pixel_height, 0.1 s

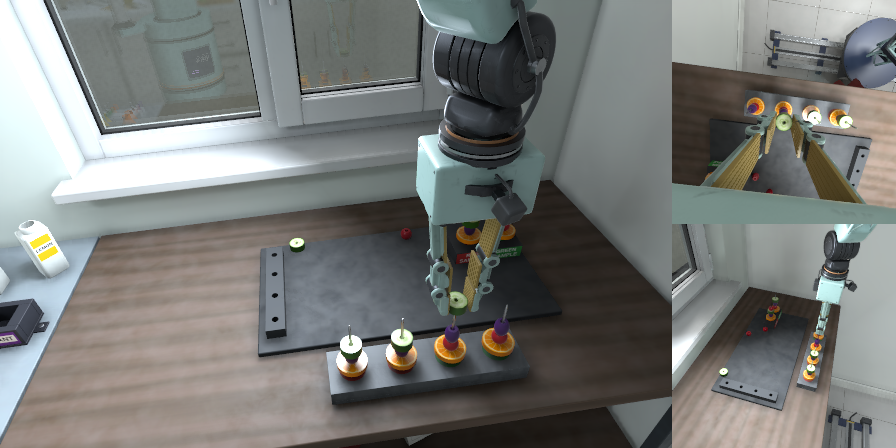R 143 481 441, 0 100 0, -99 0 -11, 30. Base. Camera 659, -4 61 79, 100 7 0

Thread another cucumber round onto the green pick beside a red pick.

R457296172500500500495 B500500500
